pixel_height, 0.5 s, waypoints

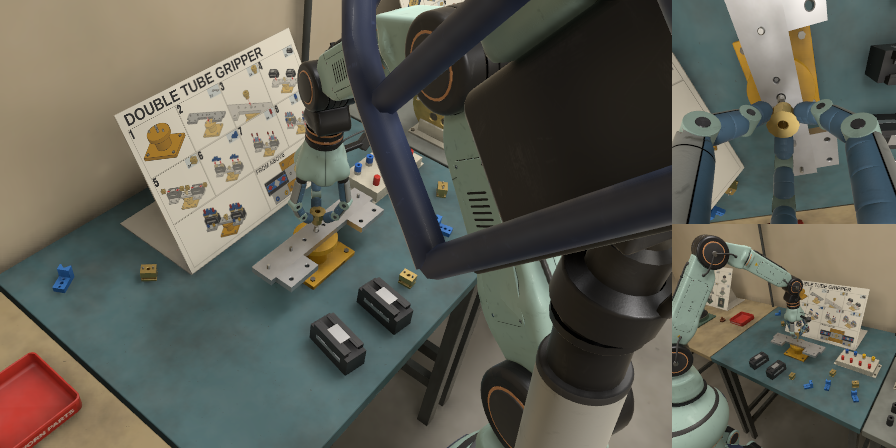R 32 769 839, 0 100 -2, 13 -2 -99, 22, tips 0 -20 146, 16 9 146, -16 9 146. Base. Camera 889, 6 69 72, 100 -8 0

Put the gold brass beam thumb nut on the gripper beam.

R318211117502498500485t500510496i487491493m513493494 B500500500
